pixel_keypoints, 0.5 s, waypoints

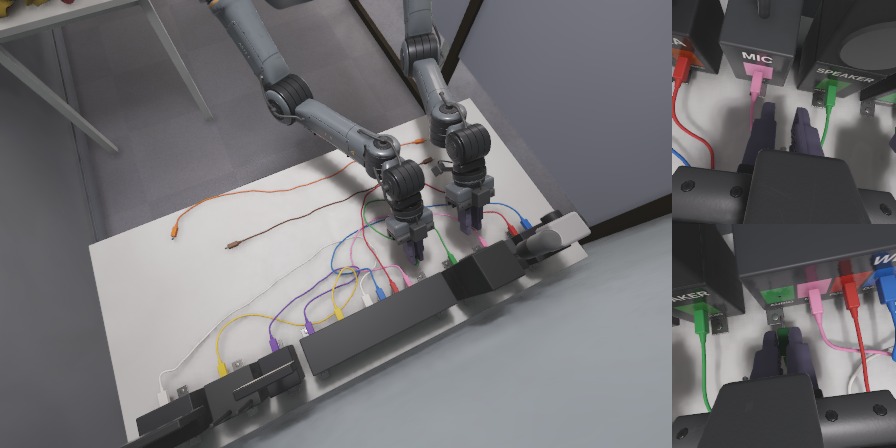R 190 77 744, 25 80 54, -91 39 -16, 11. L 326 5 744, 26 81 52, -90 39 -16, 19. Base. Camera 794, 2 -34 -94

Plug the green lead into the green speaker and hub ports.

R573498511582554508575560510 L632434502627504501640495501 B500500500
